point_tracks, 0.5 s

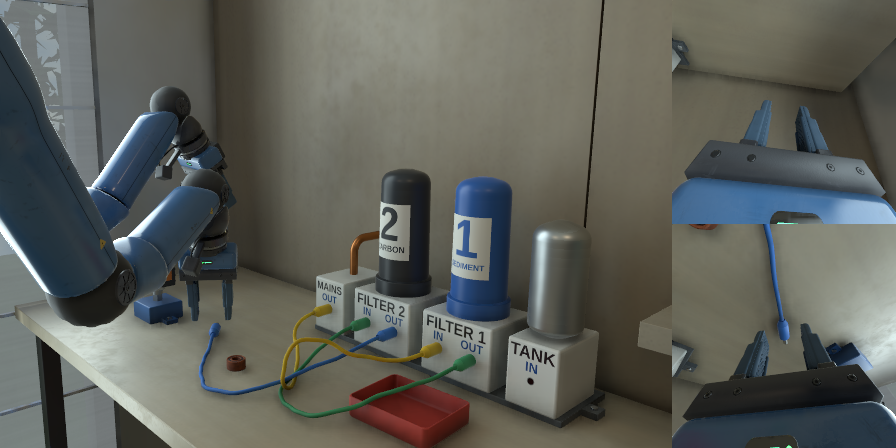R -219 153 1101, -2 92 39, -100 2 -10, 46. L -237 -52 1304, 34 77 55, -68 -20 70, 36. Base. Camera 410, 1 -98 -19
0: (206.9, 248.3, 1.055)
1: (229.8, 309.4, 1.105)
2: (191.6, 310.6, 1.098)
10: (194.8, 150.5, 1.238)
11: (214.2, 196.0, 1.323)
12: (229.1, 200.6, 1.284)
base: (0.000, 0.000, 0.000)

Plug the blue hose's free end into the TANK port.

0: (209.7, 267.5, 1.074)
1: (229.6, 327.2, 1.122)
2: (197.1, 327.7, 1.118)
10: (194.8, 150.6, 1.239)
11: (214.2, 196.1, 1.324)
12: (229.0, 200.7, 1.284)
